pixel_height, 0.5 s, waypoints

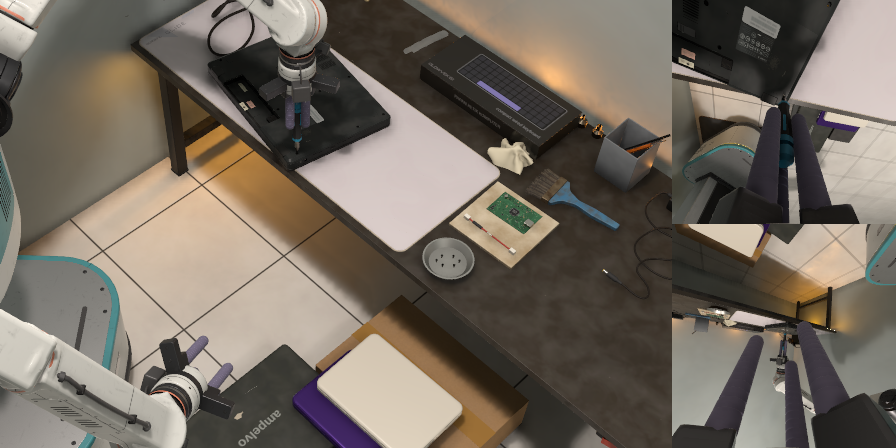R -162 1422 860, 23 57 79, -70 66 -27, 48. L -36 1456 1414, 0 100 0, 94 0 -34, 17. Camera 1582, 2 78 62, 100 -3 0

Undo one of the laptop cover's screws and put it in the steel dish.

R207361160 L296120125500511500483
